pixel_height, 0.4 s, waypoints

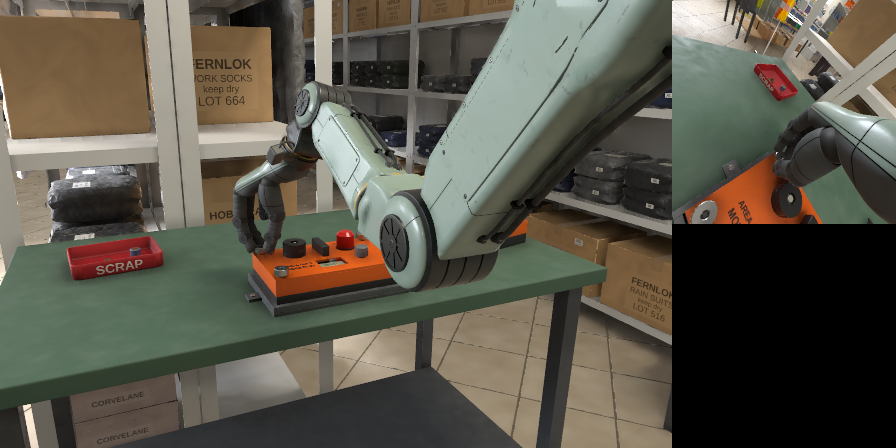R -128 290 878, 0 100 0, -80 0 60, 10, tips 19 42 148, 31 72 150, 8 70 150, -13 49 73. Base. Camera 367, 0 28 96, 100 0 0

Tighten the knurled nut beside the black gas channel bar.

R262241077500517500490t503521492i498490496m500489495r500501495 B500500500
